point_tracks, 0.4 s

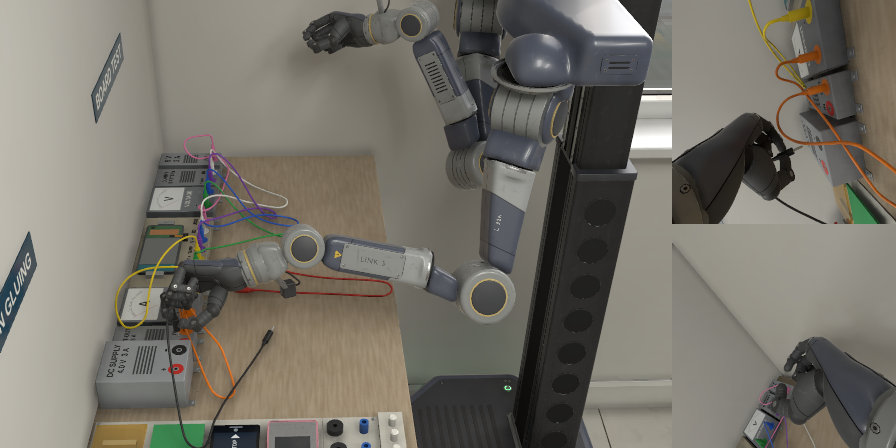R -63 -356 1755, -88 47 4, -24 -53 81, 10, tips 18 29 107, 18 65 108, 7 43 74, -10 40 66, -21 39 59. L -253 157 1368, -52 76 -39, 84 37 -40, 0, tips 18 -36 106, 18 -56 108, 6 -45 63, -10 -43 56, -22 -42 50. Base. Camera 999, 1 -84 -55
0: (356.9, 14.3, 1.749)
1: (305.0, 46.1, 1.743)
2: (301.8, 40.5, 1.767)
3: (0.018, 0.029, 0.107)
4: (0.018, 0.065, 0.108)
5: (0.007, 0.043, 0.074)
6: (-0.010, 0.040, 0.066)
7: (-0.021, 0.039, 0.059)
10: (215.8, 264.6, 1.415)
11: (176.1, 327.6, 1.364)
12: (166.2, 322.2, 1.372)
13: (0.018, -0.036, 0.106)
14: (0.018, -0.056, 0.108)
15: (0.006, -0.045, 0.063)
16: (-0.010, -0.043, 0.056)
17: (-0.022, -0.042, 0.050)
base: (0.000, 0.000, 0.000)

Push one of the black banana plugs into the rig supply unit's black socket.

0: (356.9, 14.3, 1.749)
1: (305.0, 46.1, 1.742)
2: (301.8, 40.5, 1.767)
10: (215.7, 276.0, 1.436)
11: (177.2, 336.6, 1.376)
12: (167.3, 332.1, 1.385)
13: (0.019, -0.041, 0.104)
14: (0.019, -0.051, 0.105)
15: (0.007, -0.046, 0.063)
16: (-0.010, -0.043, 0.055)
17: (-0.021, -0.042, 0.050)
